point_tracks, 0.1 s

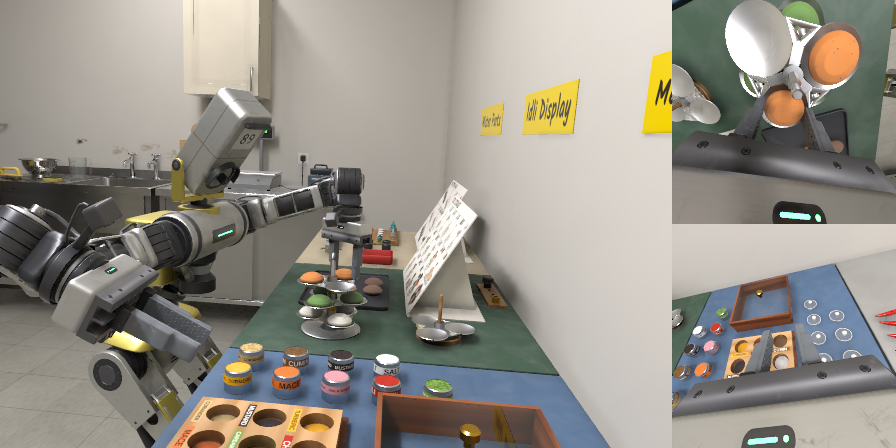R -150 121 534, 87 49 5, -4 17 -98, 32. L 20 109 1188, -4 98 17, -79 -14 60, 52. Base. Camera 441, 4 -98 -17
0: (88.8, 282.7, 0.528)
1: (199.0, 329.3, 0.559)
2: (182.9, 349.1, 0.508)
10: (346.2, 219.0, 1.167)
11: (331.6, 266.9, 1.210)
12: (356.3, 273.0, 1.167)
base: (0.000, 0.000, 0.000)

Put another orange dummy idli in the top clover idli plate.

10: (346.2, 218.9, 1.168)
11: (329.3, 266.2, 1.214)
12: (358.8, 273.5, 1.163)
